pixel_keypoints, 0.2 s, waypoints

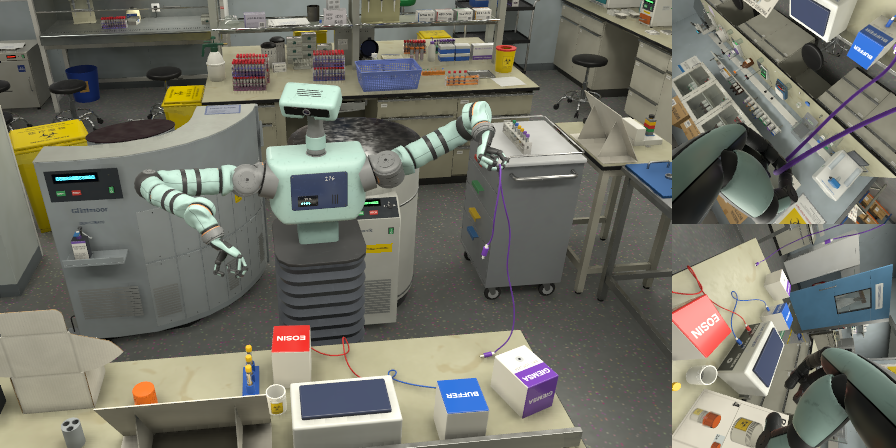R -301 154 1790, -8 100 4, 98 9 -18, 19, tips 14 17 90, 14 62 92, 5 36 62. L 458 -153 1721, 69 59 -42, 72 -50 48, 0, tips 13 -37 91, 16 -42 92, 6 -38 52. Base. Camera 1427, -1 -87 -50

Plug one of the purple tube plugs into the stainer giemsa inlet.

R397517500387579500400581500t500500500i500500500m500500500 L628390499662429500657434501t506477481i506522480m500499500 B500500500
